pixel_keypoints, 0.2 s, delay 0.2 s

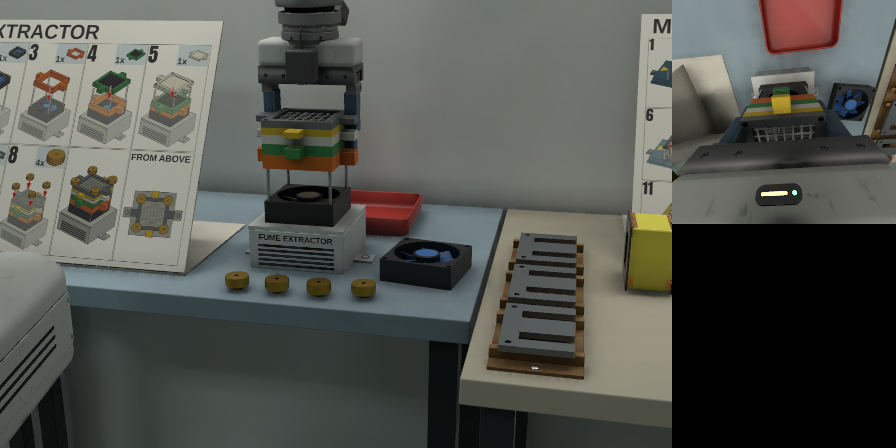R -27 -91 1016, 2 95 30, 97 6 -25, 80. Base. Camera 1141, -1 -96 -30

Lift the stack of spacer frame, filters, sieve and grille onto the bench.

R473177489440336488514340491 B500500500
